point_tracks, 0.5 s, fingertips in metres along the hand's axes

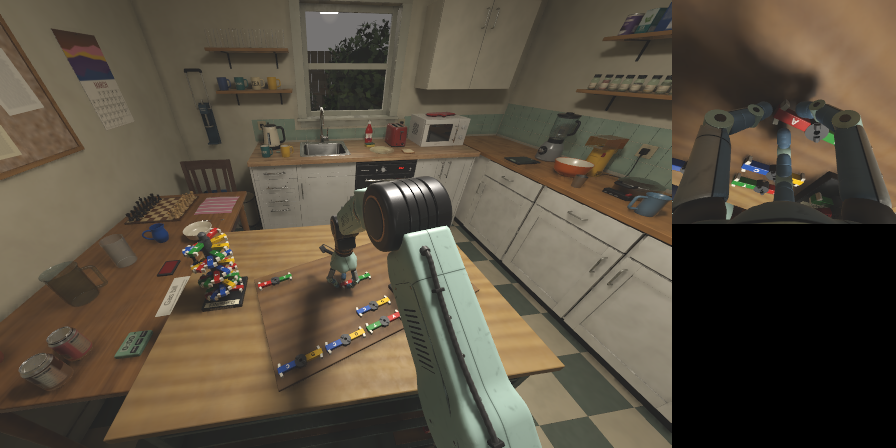R 26 212 819, 0 82 57, 91 -24 34, 32, tips 0 -24 146, 21 12 146, -21 12 146. Base. Head -25 35. Camera 1573, 0 -82 -57
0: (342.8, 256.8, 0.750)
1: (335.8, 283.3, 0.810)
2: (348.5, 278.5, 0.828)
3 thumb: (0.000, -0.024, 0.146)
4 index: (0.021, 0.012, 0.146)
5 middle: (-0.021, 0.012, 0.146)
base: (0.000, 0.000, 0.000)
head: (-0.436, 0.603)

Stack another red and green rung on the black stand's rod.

0: (342.8, 258.6, 0.754)
1: (337.7, 284.0, 0.817)
2: (346.6, 280.7, 0.829)
3 thumb: (0.000, -0.016, 0.145)
4 index: (0.013, 0.007, 0.143)
5 middle: (-0.013, 0.007, 0.143)
head: (-0.433, 0.603)
